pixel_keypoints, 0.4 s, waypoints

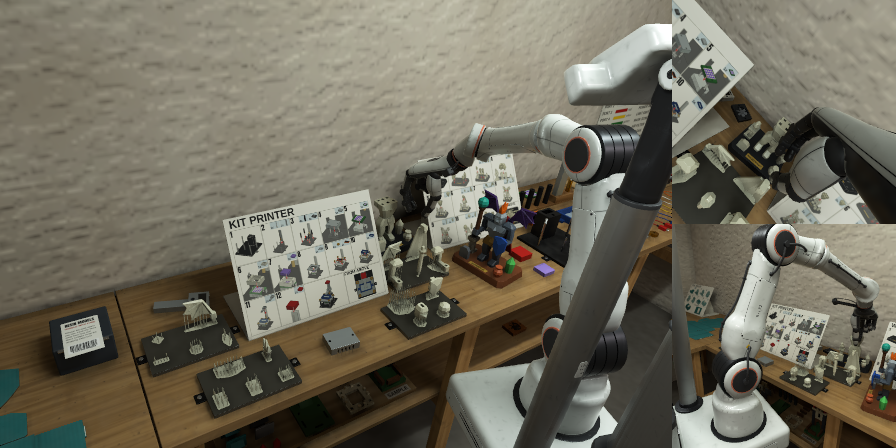R 247 -47 1437, -6 83 56, -71 -43 55, 28, tips 22 42 177, 33 92 178, 9 91 178, -14 57 94, -30 55 84. Base. Camera 853, 6 -86 -51

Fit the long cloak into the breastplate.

R595432497595493487582479498t500500500i500500500m500500500r500500500l500500499 B500500500
